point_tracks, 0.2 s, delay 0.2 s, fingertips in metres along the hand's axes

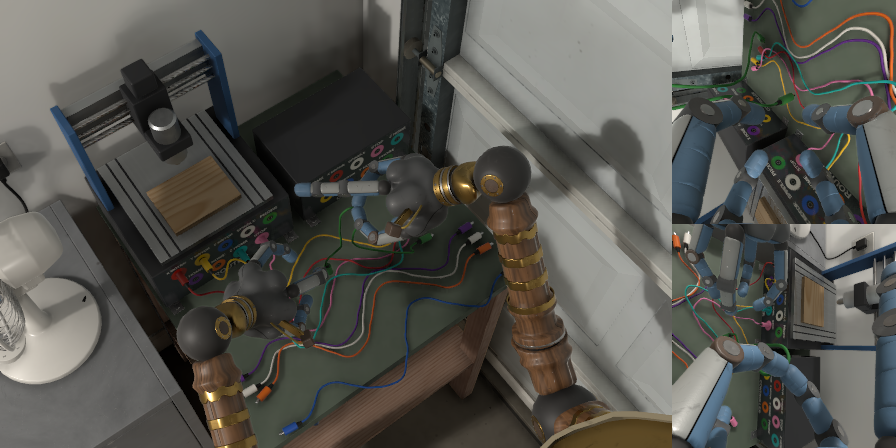R 32 -26 1355, -73 16 66, 2 -96 26, 0, tips 0 -7 164, 129 0 171, 0 8 164, -115 0 177. L -70 101 1463, 45 -23 86, 33 94 7, 62, tips 0 41 179, 41 0 179, 0 -41 179, -41 0 179. Base. Camera 2301, -3 -50 -87
0: (411.6, 194.1, 1.275)
1: (354.3, 213.1, 1.352)
2: (354.5, 201.6, 1.357)
3 thumb: (0.000, -0.007, 0.164)
4 index: (0.129, 0.000, 0.171)
5 middle: (0.000, 0.008, 0.164)
6 ring: (-0.115, 0.000, 0.177)
10: (261.0, 299.3, 1.359)
11: (304.0, 300.0, 1.466)
12: (288.7, 257.5, 1.460)
13 thumb: (0.000, 0.041, 0.179)
14 index: (0.041, 0.000, 0.179)
15 middle: (0.000, -0.041, 0.179)
16 ring: (-0.041, 0.000, 0.179)
base: (0.000, 0.000, 0.000)

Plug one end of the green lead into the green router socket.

0: (411.7, 194.1, 1.275)
1: (354.3, 213.2, 1.352)
2: (354.5, 201.7, 1.357)
3 thumb: (0.000, 0.003, 0.157)
4 index: (0.129, 0.000, 0.172)
5 middle: (0.000, -0.007, 0.153)
10: (260.8, 299.3, 1.359)
11: (303.8, 299.9, 1.466)
12: (288.6, 257.6, 1.460)
13 thumb: (0.000, 0.040, 0.179)
